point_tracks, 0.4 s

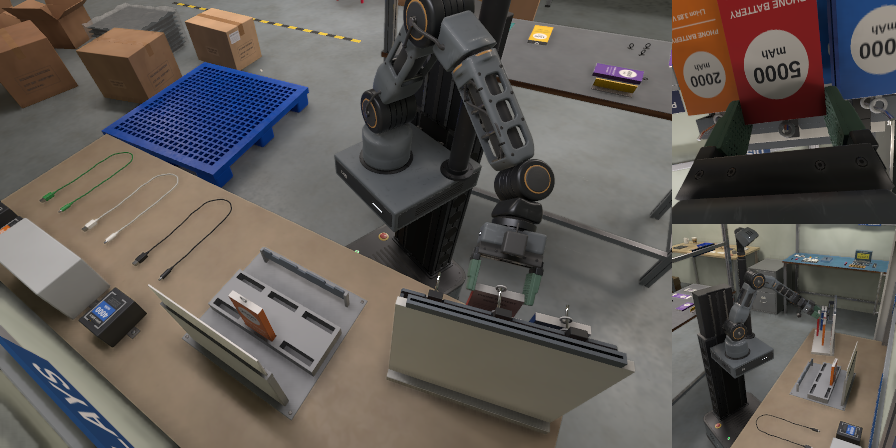R 271 110 607, -26 96 -10, 94 23 -26, 77. Base. Camera 786, -7 -64 -77
0: (513.5, 220.1, 0.620)
1: (467.7, 281.4, 0.620)
2: (529.6, 297.7, 0.595)
base: (0.000, 0.000, 0.000)

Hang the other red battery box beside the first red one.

0: (511.2, 230.0, 0.614)
1: (465.9, 292.3, 0.614)
2: (527.5, 308.6, 0.589)
